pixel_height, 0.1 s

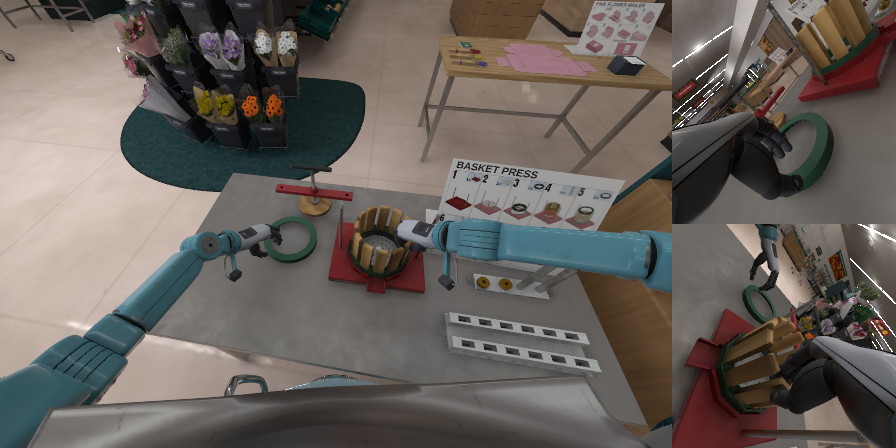R 187 545 343, 13 96 25, -77 -7 64, 7, tips 14 35 124, 24 56 126, 6 57 125. L -200 644 398, 15 97 18, -62 23 -75, 36, tips 15 -22 124, 24 -72 125, 7 -72 125. Base. Head -3 53. Camera 696, 0 80 60, 100 0 0

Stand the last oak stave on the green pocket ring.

R407244152500500500493i500500500 L271249037500500500501t500500500m500500500 B500500500
